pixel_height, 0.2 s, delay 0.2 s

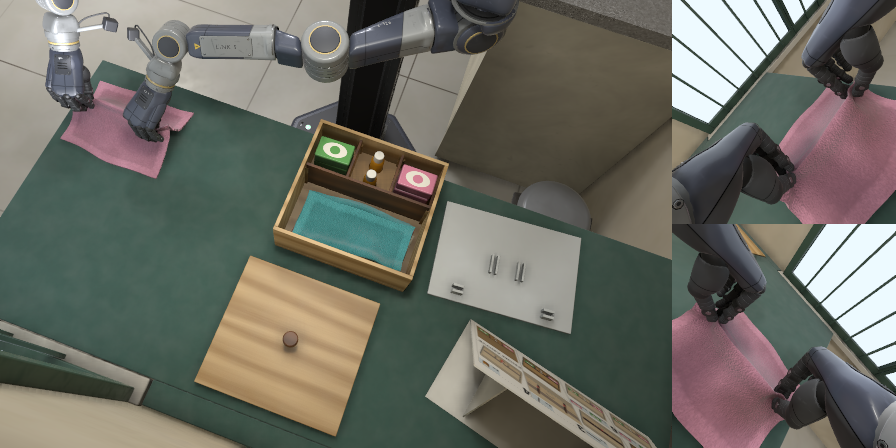R -495 1071 690, -1 100 -1, -4 -1 -100, 2, tips 15 30 124, 20 47 124, 6 47 125, -13 47 122, -28 49 109. L -351 1072 631, 0 100 -1, 66 1 75, 0, tips 16 -32 124, 20 -46 124, 4 -46 125, -13 -47 122, -28 -49 110. Base. Camera 1130, 6 93 36, 100 -7 0

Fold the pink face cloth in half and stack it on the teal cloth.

R082091114500500500498t503524492i500486494m500493496r500501500 L147117112500500499500t502476491i500513494m501506496r500500500l500499500 B500500500
